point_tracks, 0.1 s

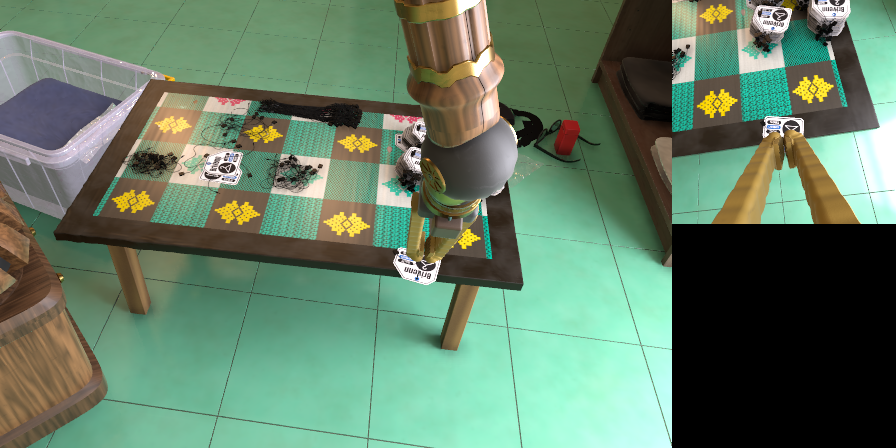R 137 35 890, 1 33 94, 99 11 -5, 1. Camera 737, 4 -70 -71
0: (436.7, 219.3, 0.777)
1: (417.7, 244.8, 0.891)
2: (431.2, 246.4, 0.890)

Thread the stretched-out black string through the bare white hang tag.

0: (435.7, 223.7, 0.783)
1: (415.7, 248.4, 0.897)
2: (431.6, 250.3, 0.896)
